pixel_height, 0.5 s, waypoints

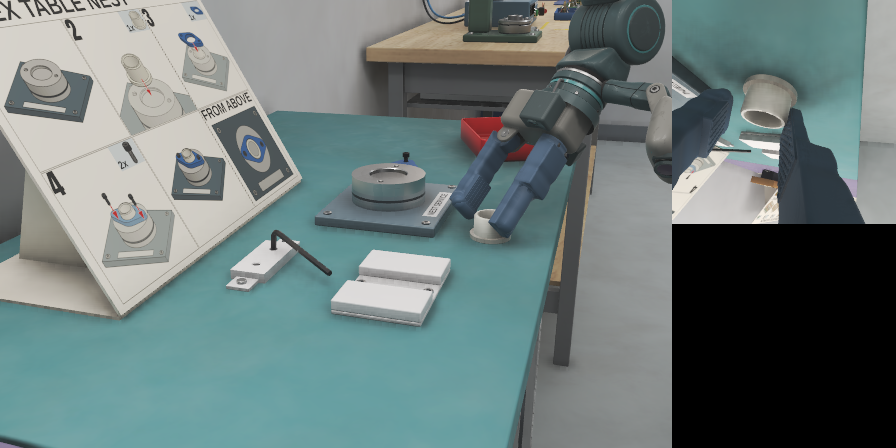R 166 270 727, -56 72 -41, 60 0 -80, 44. Camera 297, -1 35 94, 100 2 0

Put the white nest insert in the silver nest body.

R498219026501500500460
